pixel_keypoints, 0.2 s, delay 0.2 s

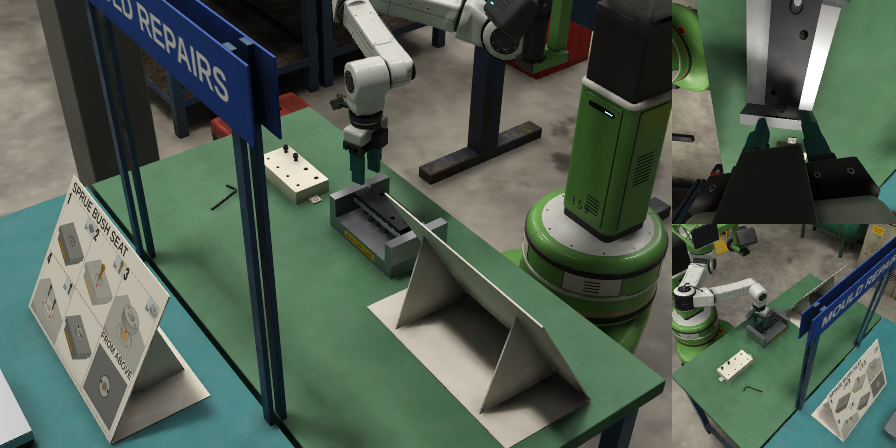R 64 -112 1941, 2 79 61, -61 49 -62, 46. Base. Camera 2103, -3 -79 -61

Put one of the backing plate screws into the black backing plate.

R499330538502393534499408539 B500500500
